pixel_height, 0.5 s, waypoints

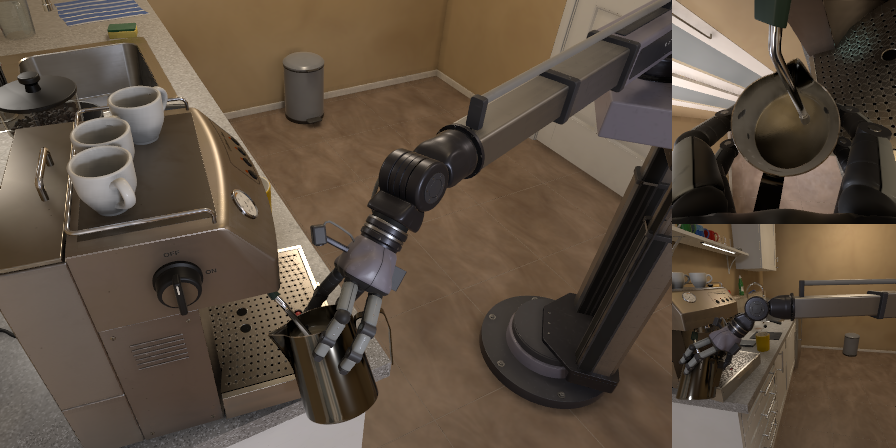R -3 565 424, -46 68 -57, -22 54 81, 87, tips 19 -50 147, 18 53 147, -18 55 147, -18 -52 147. Camera 708, 1 65 76, 100 -2 0

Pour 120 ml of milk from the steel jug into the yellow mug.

R350369105518510479485t500531495i500452490m500451491r500545491
